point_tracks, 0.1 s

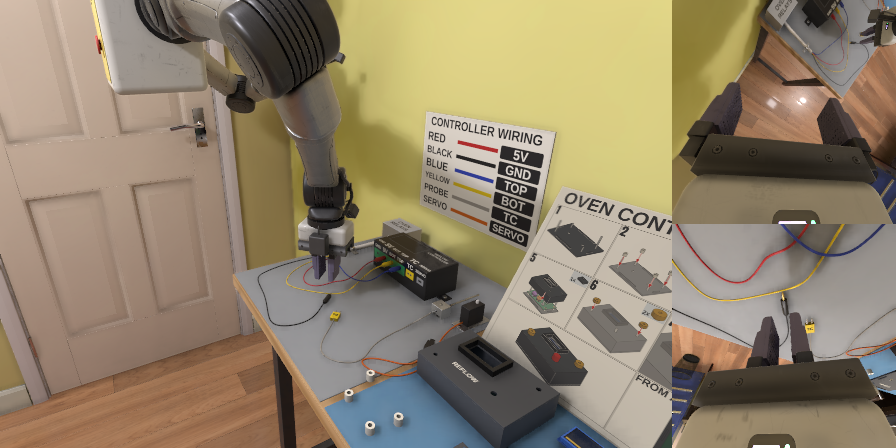R -18 92 802, 1 92 39, 94 12 -31, 17. L -35 -327 1136, 40 91 -12, -54 13 -83, 94. Base. Camera 460, -1 -92 -38
0: (324.9, 212.9, 0.755)
1: (317.2, 268.3, 0.808)
2: (334.9, 271.3, 0.796)
10: (305.8, 68.4, 1.150)
11: (310.3, 103.2, 1.088)
12: (333.6, 107.8, 1.183)
base: (0.000, 0.000, 0.000)

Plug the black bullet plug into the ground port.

0: (323.3, 222.4, 0.755)
1: (315.8, 277.0, 0.808)
2: (333.4, 280.3, 0.795)
